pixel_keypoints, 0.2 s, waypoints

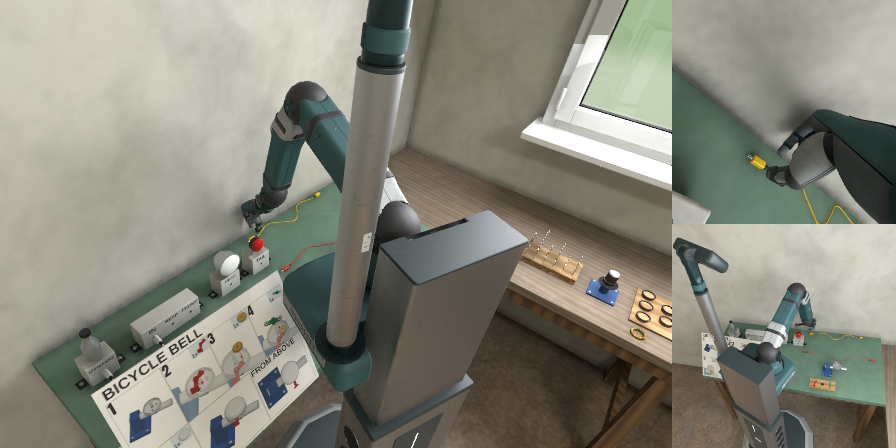R -273 11 1421, -2 72 69, -70 -50 51, 12, tips 15 28 125, 15 66 125, 6 44 74. Camera 953, 9 -79 -61

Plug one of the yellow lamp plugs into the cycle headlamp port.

R413471511420513511415509508t500499500i501501500m500500500
